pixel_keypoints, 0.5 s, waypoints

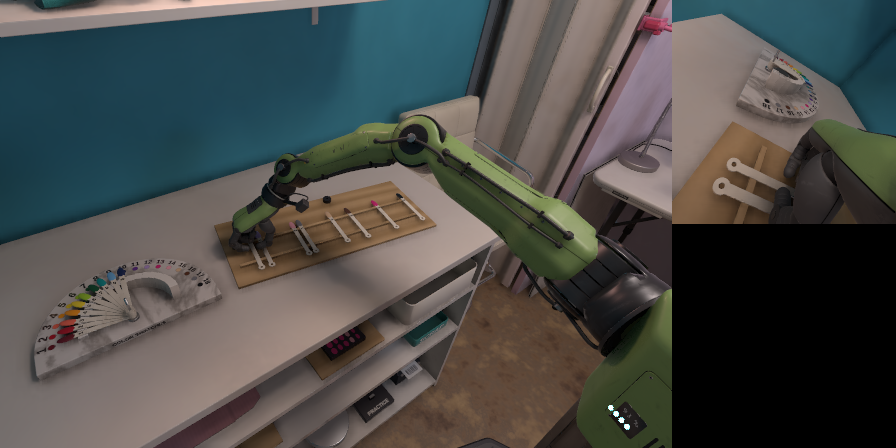R -197 62 921, -6 78 62, -95 15 -28, 6, tips 17 32 106, 18 62 108, 7 43 74, -10 40 66. Base. Camera 659, 4 -77 -64

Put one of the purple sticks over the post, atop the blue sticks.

R415481506425538507412542505t500496500i500503500m500500500r500500500 B500500500
